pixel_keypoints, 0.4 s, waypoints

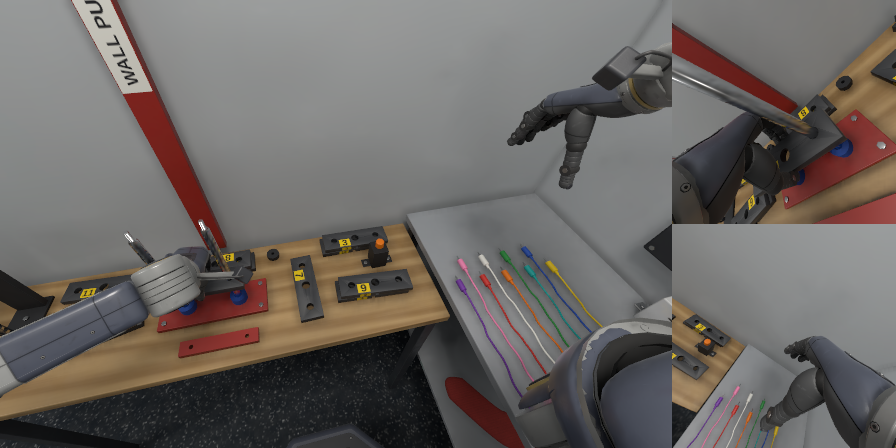R 326 -106 459, 0 67 74, -22 -72 66, 96, tips 15 -12 123, 21 106 124, 4 106 125, -13 107 122, -28 104 102. L -294 128 625, -23 63 74, 22 77 -59, 47, tips 15 -16 124, 24 -78 125, 6 -79 125, -10 -43 56, -22 -42 51. Base. Head -12 48. Camera 1416, 0 -67 -74

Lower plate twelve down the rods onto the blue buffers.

R750284498t500500500 L368565572374621571374590554t503462488i497520496m499521493r500500500l501500500 B500500500
